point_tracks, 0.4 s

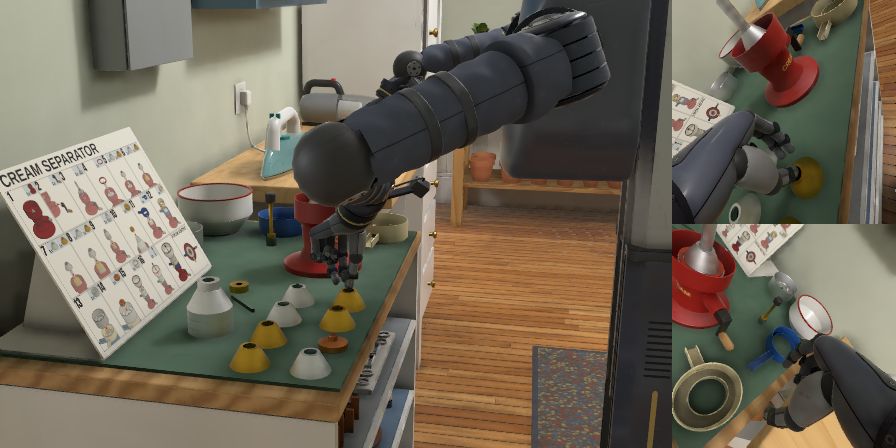R 59 -132 1783, 0 96 28, -98 7 -21, 37, tips 15 11 125, 15 83 126, 7 43 74, -10 40 66, -21 39 60. L 15 91 1394, -1 96 30, 46 27 -85, 15, tips 15 -32 125, 24 -62 125, 6 -62 125, -10 -40 66, -21 -39 60. Base. Camera 517, 0 -96 -27
0: (362.9, 105.0, 1.749)
1: (375.5, 160.4, 1.789)
2: (349.5, 161.8, 1.777)
3: (0.015, 0.011, 0.125)
4: (0.015, 0.083, 0.126)
5: (0.007, 0.043, 0.074)
6: (-0.010, 0.040, 0.066)
7: (-0.021, 0.039, 0.060)
10: (344.7, 208.2, 1.358)
11: (348.7, 280.7, 1.379)
12: (338.8, 273.9, 1.408)
13: (0.015, -0.032, 0.125)
14: (0.024, -0.062, 0.125)
15: (0.006, -0.062, 0.125)
16: (-0.010, -0.040, 0.066)
17: (-0.021, -0.039, 0.060)
base: (0.000, 0.000, 0.000)

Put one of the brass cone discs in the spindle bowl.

0: (362.9, 105.0, 1.749)
1: (375.5, 160.4, 1.789)
2: (349.6, 161.8, 1.777)
4: (0.016, 0.083, 0.126)
5: (0.007, 0.044, 0.073)
7: (-0.021, 0.040, 0.059)
10: (344.5, 217.1, 1.362)
11: (347.6, 288.7, 1.385)
12: (339.1, 282.7, 1.410)
13: (0.015, -0.037, 0.125)
14: (0.024, -0.059, 0.125)
15: (0.006, -0.057, 0.125)
17: (-0.020, -0.039, 0.059)
